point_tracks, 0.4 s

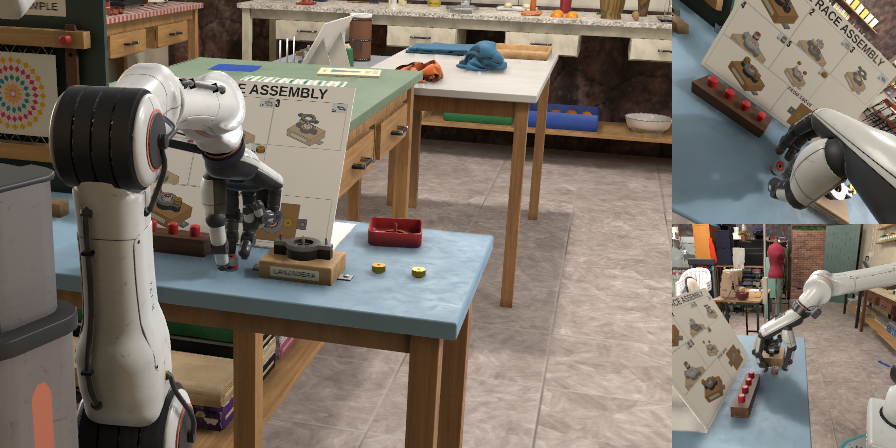R -170 44 1599, -2 96 28, 26 -26 93, 43, tips 21 34 177, 34 98 178, 9 98 178, -14 56 94, -30 55 85. Base. Camera 1334, 3 -96 -29
0: (228.8, 177.7, 1.566)
1: (222.2, 255.9, 1.570)
2: (236.3, 244.7, 1.628)
3: (0.021, 0.034, 0.177)
4: (0.034, 0.098, 0.178)
5: (0.009, 0.098, 0.178)
6: (-0.014, 0.056, 0.094)
7: (-0.030, 0.055, 0.085)
base: (0.000, 0.000, 0.000)

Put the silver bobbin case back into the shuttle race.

0: (229.0, 178.8, 1.566)
1: (223.5, 256.1, 1.575)
2: (235.5, 246.4, 1.625)
3: (0.021, 0.039, 0.177)
4: (0.034, 0.093, 0.178)
5: (0.009, 0.093, 0.177)
6: (-0.014, 0.058, 0.093)
7: (-0.030, 0.056, 0.085)
